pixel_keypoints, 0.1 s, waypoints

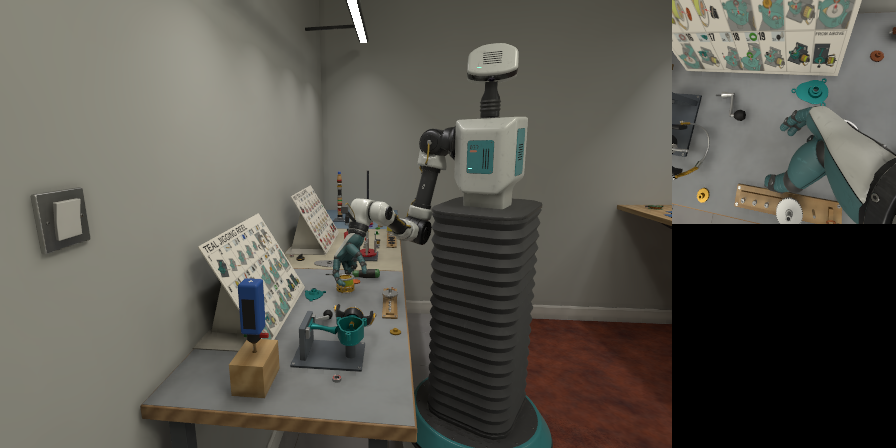R 51 161 1197, 27 82 -50, -79 48 37, 72, tips 15 3 124, 24 90 126, 6 90 125, -10 40 66, -21 39 60. Base. Camera 1300, -2 -98 -21

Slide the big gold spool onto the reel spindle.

R503518507525564533501576519t500500500i500500500m500500500r500500500l501500500 B500500500
